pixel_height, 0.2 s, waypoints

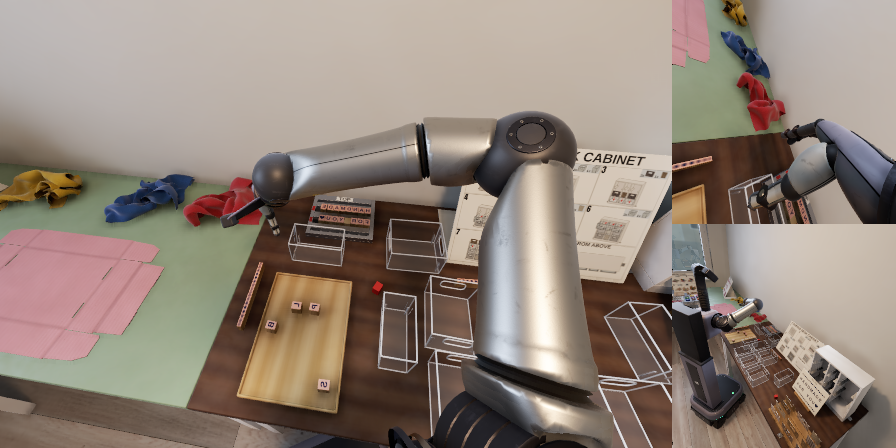R -140 430 396, -2 100 3, -45 -4 89, 79, tips 12 -6 104, 20 84 106, 5 85 105, -8 34 55. Base. Head -20 49. Camera 612, 0 76 66, 100 0 0

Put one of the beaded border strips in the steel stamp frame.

R264222173500499500477t500514500i500491499m500488500r500500500 B500500500 E501500
